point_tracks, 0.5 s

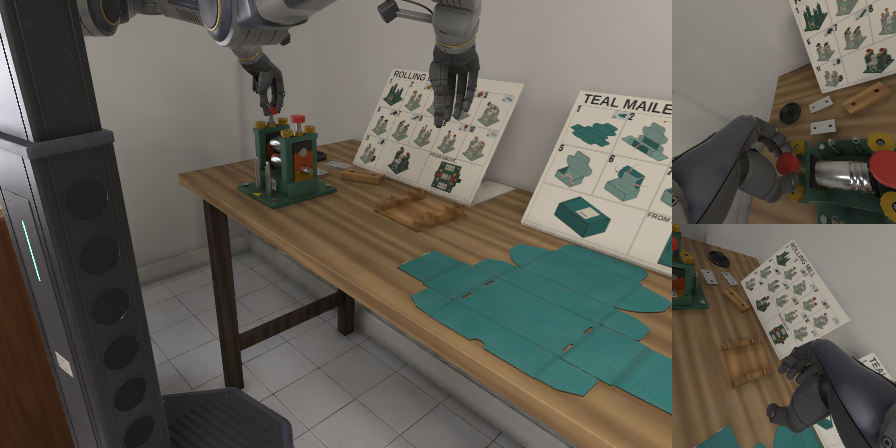R 183 -190 827, 0 91 41, 27 -39 88, 44, tips 15 17 124, 22 76 126, 4 76 126, -13 76 121, -27 78 109. L -159 -281 1147, -1 91 41, -36 38 -85, 24, tips 15 -27 124, 24 -66 125, 6 -67 126, -10 -40 61, -21 -40 55. Base. Camera 411, 0 -91 -41
0: (446.1, 41.9, 0.778)
1: (437.9, 118.6, 0.799)
2: (440.7, 111.6, 0.855)
3: (0.015, 0.017, 0.124)
4: (0.022, 0.076, 0.126)
5: (0.004, 0.076, 0.126)
6: (-0.013, 0.076, 0.121)
7: (-0.027, 0.078, 0.109)
10: (267.1, 55.6, 1.098)
11: (265.4, 109.2, 1.128)
12: (274.1, 106.1, 1.166)
13: (0.015, -0.027, 0.124)
14: (0.024, -0.066, 0.125)
15: (0.006, -0.067, 0.126)
16: (-0.010, -0.040, 0.061)
17: (-0.021, -0.040, 0.055)
base: (0.000, 0.000, 0.000)

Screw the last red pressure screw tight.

0: (445.7, 41.7, 0.778)
1: (437.5, 118.3, 0.799)
2: (440.3, 111.4, 0.855)
4: (0.021, 0.077, 0.126)
10: (266.9, 55.7, 1.099)
11: (263.7, 108.2, 1.141)
12: (275.0, 107.3, 1.153)
13: (0.016, -0.041, 0.121)
14: (0.023, -0.059, 0.123)
15: (0.006, -0.059, 0.123)
16: (-0.010, -0.041, 0.057)
17: (-0.021, -0.041, 0.051)
